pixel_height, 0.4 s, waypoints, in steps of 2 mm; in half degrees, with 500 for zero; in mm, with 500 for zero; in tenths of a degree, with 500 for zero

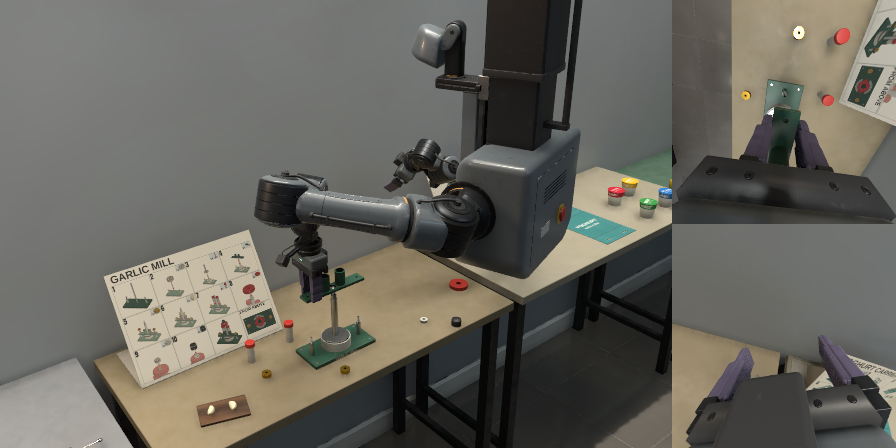R 160 779 1989, -34 58 74, 52 -54 66, 94. L -99 900 1493, 0 100 0, -58 0 82, 34. Base. Camera 1919, -2 43 90, 100 4 0

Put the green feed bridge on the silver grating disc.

R396174570 L311299499500500500467 B500500500
